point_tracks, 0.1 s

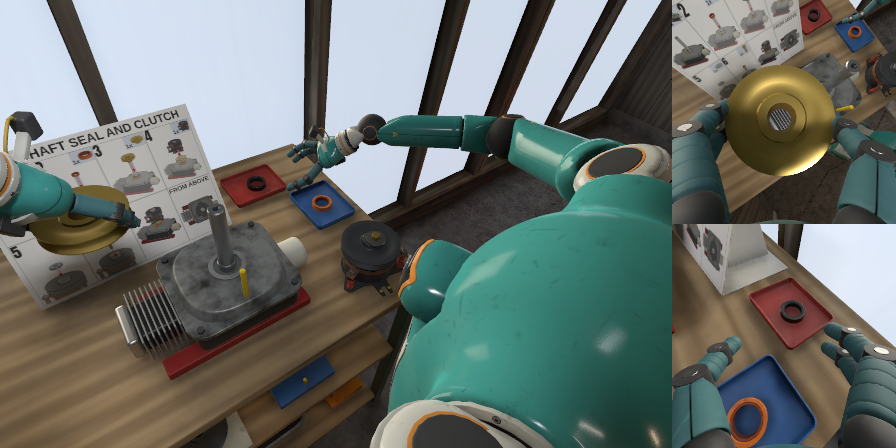R -111 -142 999, -84 34 43, -2 -80 60, 92, tips 0 -57 146, 12 52 147, -12 51 146. L -321 -6 487, -5 21 98, 100 4 5, 99, tips 0 56 146, 12 -59 147, -12 -61 147. Base. Camera 708, 7 -70 -71
0: (330.9, 149.4, 0.948)
1: (291.8, 184.6, 0.966)
2: (293.7, 154.1, 1.033)
3: (0.000, -0.057, 0.146)
4: (0.012, 0.052, 0.147)
5: (-0.012, 0.051, 0.146)
10: (10.7, 190.1, 0.370)
11: (131.2, 219.8, 0.489)
12: (35.7, 216.1, 0.484)
13: (0.000, 0.056, 0.146)
14: (0.012, -0.059, 0.147)
15: (-0.012, -0.061, 0.147)
base: (0.000, 0.000, 0.000)

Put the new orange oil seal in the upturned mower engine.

0: (351.6, 154.5, 0.942)
1: (311.5, 187.8, 0.961)
2: (311.0, 159.5, 1.018)
3: (0.000, -0.050, 0.146)
4: (0.012, 0.047, 0.147)
5: (-0.012, 0.046, 0.146)
10: (10.1, 189.0, 0.368)
11: (125.0, 218.9, 0.488)
12: (41.2, 215.6, 0.483)
13: (0.000, 0.007, 0.137)
14: (0.012, -0.014, 0.144)
15: (-0.012, -0.025, 0.146)
